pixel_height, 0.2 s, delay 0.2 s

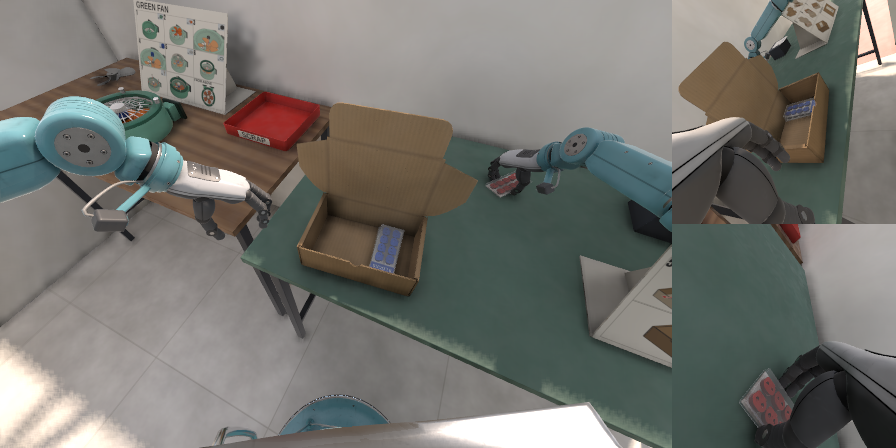R 462 496 516, 23 97 12, -50 1 86, 48, tips 16 16 124, 21 79 125, 4 78 126. L -165 358 266, 1 100 -2, -92 0 -39, 57, tips 15 -11 125, 21 -83 126, 4 -83 125. Base. Camera 513, 0 80 60, 100 0 0

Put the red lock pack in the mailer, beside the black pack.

R506181024498500499485t500522495i500486498m500487497 L240226154500500500499i500500500m500500500 B500500500
